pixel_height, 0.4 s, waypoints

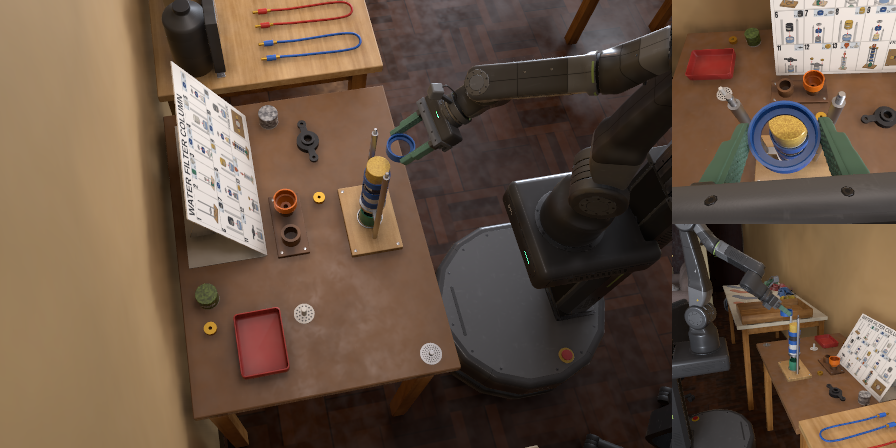R 173 1159 734, -72 67 -20, -26 0 97, 59. Base. Camera 1499, 3 90 43, 100 -3 0

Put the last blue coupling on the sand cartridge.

R408153300501507498489 B500500500
